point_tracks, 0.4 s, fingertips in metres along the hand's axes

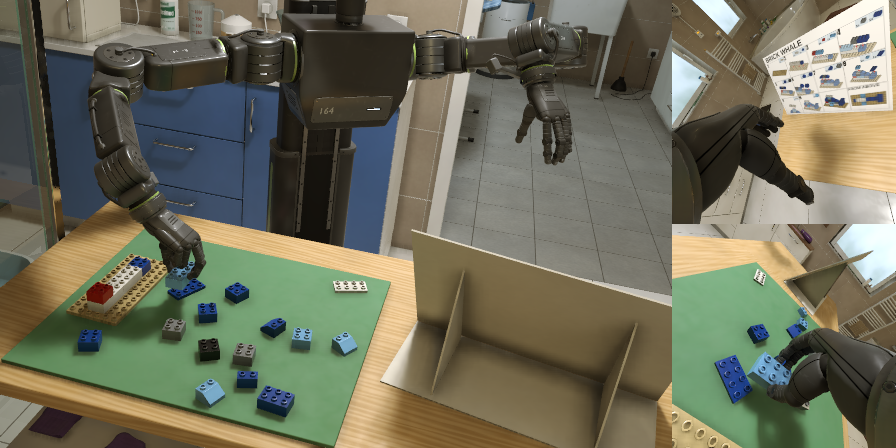R -272 81 1204, -9 88 47, 96 19 -18, 26, tips 13 19 104, 20 57 105, 6 57 105, -8 35 47, -18 35 43. L 369 -141 1267, -9 88 47, -35 -47 81, 81, tips 13 10 103, 18 -89 104, 3 -90 105, -11 -90 102, -24 -88 86. Base. Camera 742, 9 -88 -47
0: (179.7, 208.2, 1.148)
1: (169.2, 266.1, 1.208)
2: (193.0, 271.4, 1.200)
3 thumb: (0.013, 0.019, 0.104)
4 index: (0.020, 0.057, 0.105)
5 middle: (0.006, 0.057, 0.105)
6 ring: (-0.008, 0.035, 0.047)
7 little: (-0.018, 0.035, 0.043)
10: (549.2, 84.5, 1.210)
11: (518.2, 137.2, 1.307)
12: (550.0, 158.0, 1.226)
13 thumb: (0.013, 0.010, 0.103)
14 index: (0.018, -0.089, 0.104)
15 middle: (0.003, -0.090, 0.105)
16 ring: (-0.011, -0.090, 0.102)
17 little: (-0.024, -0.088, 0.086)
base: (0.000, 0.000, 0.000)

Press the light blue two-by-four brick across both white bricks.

0: (118.4, 200.2, 1.152)
1: (114.3, 259.0, 1.211)
2: (130.1, 262.8, 1.205)
3 thumb: (0.016, 0.050, 0.092)
4 index: (0.018, 0.042, 0.101)
5 middle: (0.005, 0.043, 0.099)
10: (549.2, 84.5, 1.210)
11: (518.1, 137.2, 1.307)
12: (550.0, 158.0, 1.226)
